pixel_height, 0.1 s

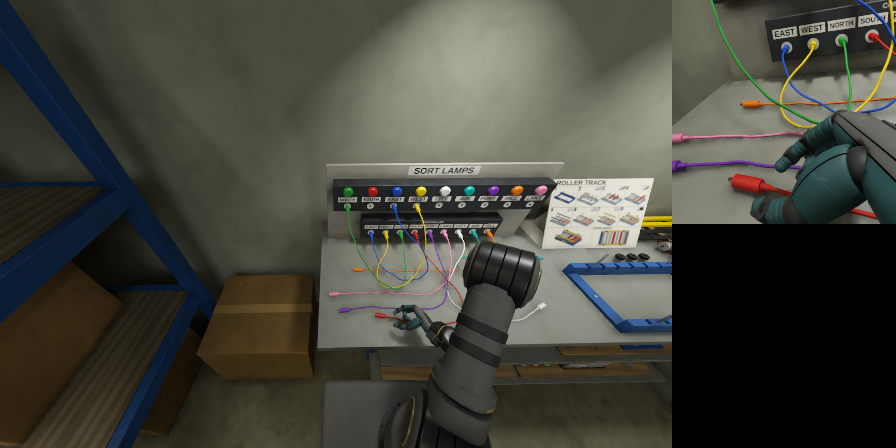R 192 696 333, -79 59 15, 18 0 98, 17, tips 13 19 104, 13 60 105, 6 37 62. Base. Head 0 42. Camera 740, 0 66 75, 100 0 0

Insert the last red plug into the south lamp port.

R386315029t500501500i500500500m500500499 B500500500
